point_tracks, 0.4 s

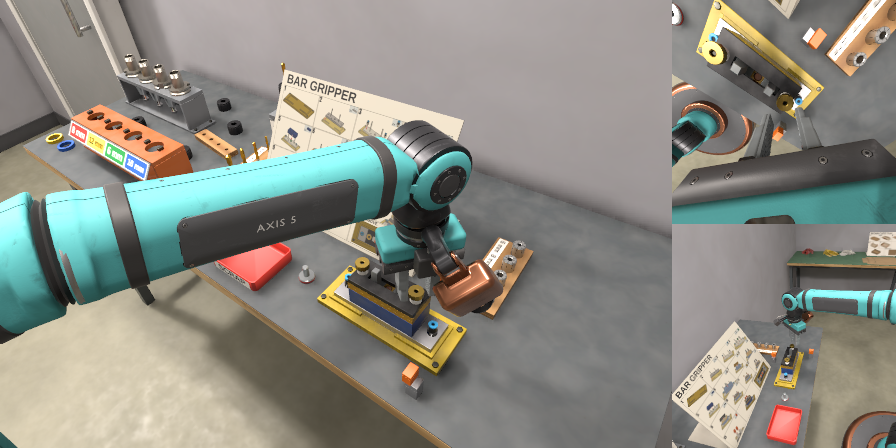R 120 97 662, 8 73 68, 98 -19 8, 32. Camera 666, -9 -73 -68
0: (419.2, 229.8, 0.580)
1: (398.9, 291.4, 0.660)
2: (432.3, 284.4, 0.664)

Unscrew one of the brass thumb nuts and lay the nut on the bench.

0: (418.9, 230.5, 0.599)
1: (398.5, 288.2, 0.681)
2: (432.0, 284.5, 0.681)
